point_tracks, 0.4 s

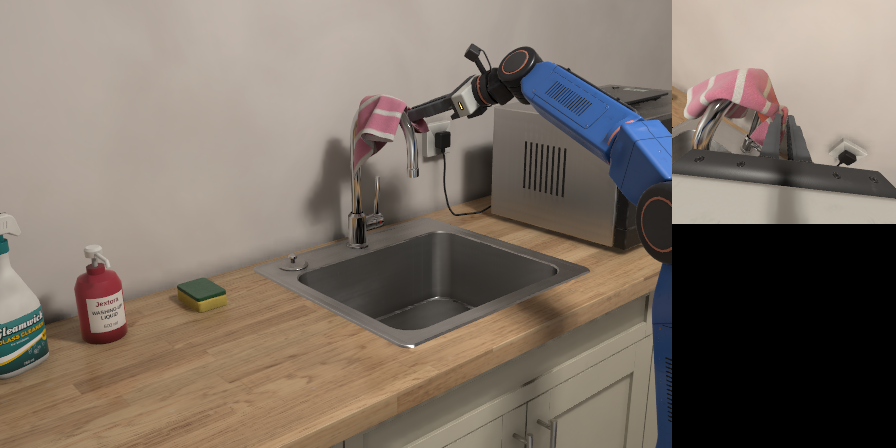R 176 -244 1666, -72 17 68, 53 -50 69, 11. Camera 1524, -4 -95 -31
0: (460.3, 96.8, 1.585)
1: (411.7, 114.9, 1.656)
2: (418.2, 109.3, 1.677)

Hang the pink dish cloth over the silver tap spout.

0: (464.7, 96.1, 1.587)
1: (410.5, 119.2, 1.639)
2: (427.7, 104.0, 1.697)
